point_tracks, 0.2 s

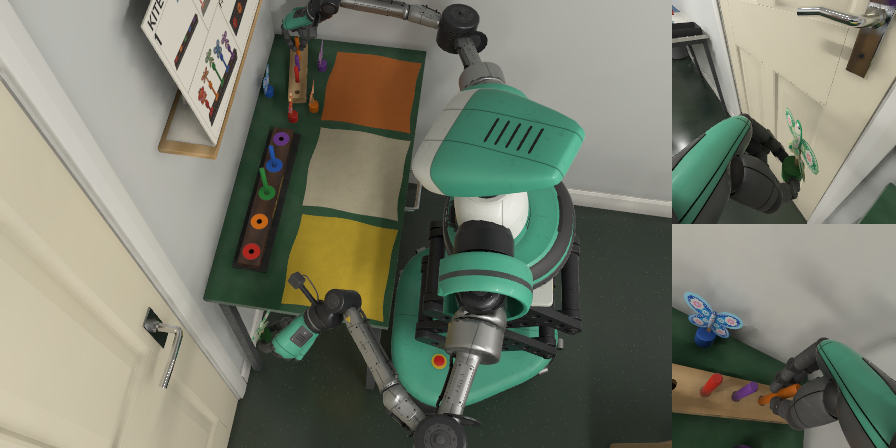R -110 -505 1875, 3 45 89, -94 -28 17, 3, tips 15 36 124, 24 52 125, 6 56 126, -10 41 59, -21 39 54. L -150 246 1457, -53 9 85, 49 -78 39, 11, tips 15 -29 124, 15 -64 125, 6 -45 62, -10 -43 56, -22 -42 51. Base. Camera 2293, -2 -45 -89
0: (292.7, 13.7, 1.768)
1: (300.1, 45.7, 1.873)
2: (292.5, 43.8, 1.877)
3: (0.015, 0.036, 0.124)
4: (0.024, 0.052, 0.125)
5: (0.006, 0.056, 0.126)
6: (-0.010, 0.041, 0.059)
7: (-0.021, 0.039, 0.054)
10: (292.7, 338.0, 1.355)
11: (270.7, 329.0, 1.463)
12: (263.3, 340.8, 1.451)
13: (0.015, -0.029, 0.124)
14: (0.015, -0.064, 0.125)
15: (0.006, -0.045, 0.062)
16: (-0.010, -0.043, 0.056)
17: (-0.022, -0.042, 0.051)
base: (0.000, 0.000, 0.000)

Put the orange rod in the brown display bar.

0: (292.5, 13.3, 1.767)
1: (299.5, 45.2, 1.872)
2: (292.9, 43.5, 1.875)
3: (0.016, 0.042, 0.123)
4: (0.023, 0.049, 0.124)
5: (0.006, 0.052, 0.124)
6: (-0.010, 0.042, 0.057)
7: (-0.021, 0.040, 0.052)
10: (292.7, 338.0, 1.355)
11: (269.4, 331.0, 1.461)
12: (264.6, 338.7, 1.453)
13: (0.017, -0.041, 0.121)
14: (0.017, -0.052, 0.122)
16: (-0.010, -0.043, 0.055)
17: (-0.022, -0.042, 0.050)
